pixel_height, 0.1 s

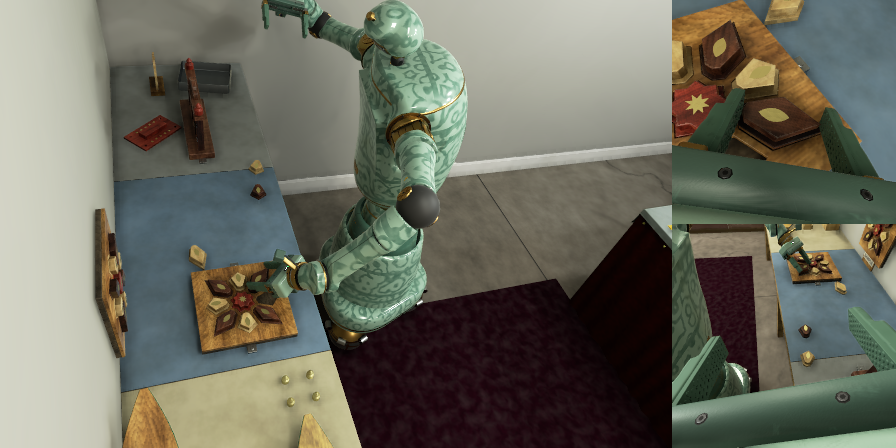R -41 773 1477, 13 40 -91, -94 -23 -24, 110. L -41 1110 814, -71 59 38, 47 0 88, 69. Base. Camera 1161, 10 73 67, 99 -14 0

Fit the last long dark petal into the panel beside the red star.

R285028388 L260275046500500500490 B500500500
